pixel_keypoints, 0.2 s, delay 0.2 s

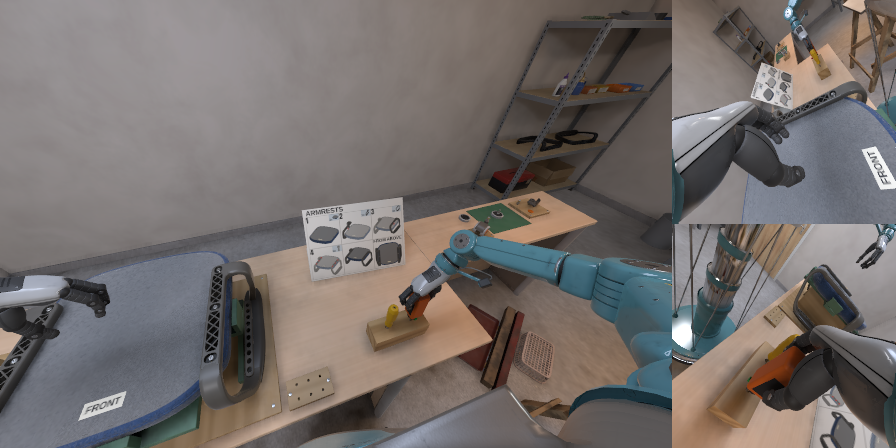R 246 233 670, 0 75 66, -95 21 -24, 51, tips 15 14 124, 21 80 125, 4 80 125. L -474 176 408, 0 75 66, -76 43 -49, 50, tips 15 -14 124, 21 -79 125, 4 -79 125. Base. Head -17 41. Camera 787, 0 -75 -66

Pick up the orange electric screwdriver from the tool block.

R590586522589614521567626519t500499500i500500500m500500500 L178586500212664497267624503t500500500i500500500m500500500 B500500500 E500500
